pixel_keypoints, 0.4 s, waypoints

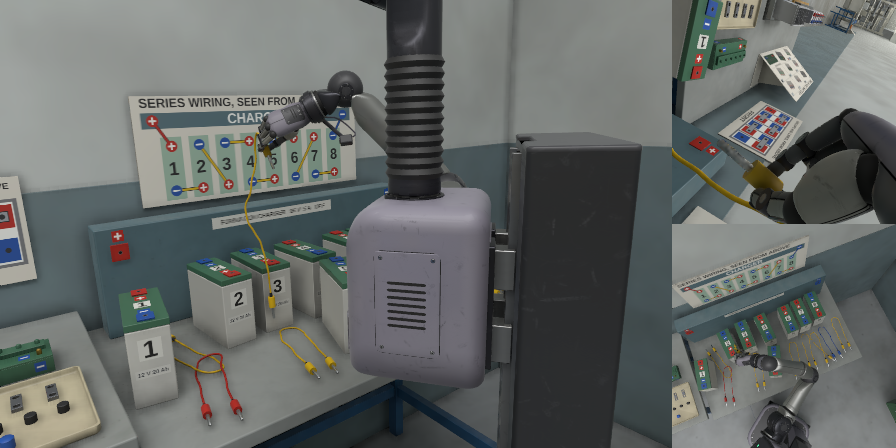R -145 -159 973, -58 41 71, -70 21 -69, 5, tips 13 26 105, 14 49 105, 6 37 53, -8 37 46. Base. Camera 503, -4 -97 -22

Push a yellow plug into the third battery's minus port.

R459334500433383498425385502t502510497i501491497m500500500r500500500 B500500500
